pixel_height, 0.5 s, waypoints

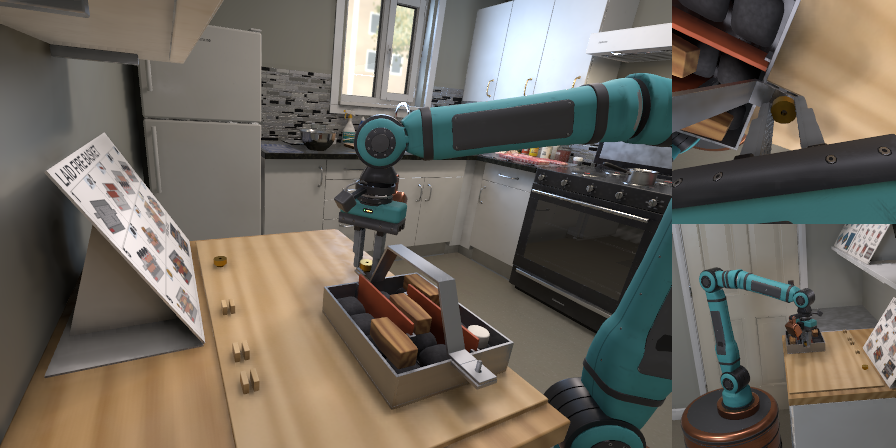R 78 275 603, 0 100 0, -89 0 45, 25. Camera 355, 2 32 95, 100 -7 0

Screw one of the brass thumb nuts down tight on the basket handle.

R366261080500511500487
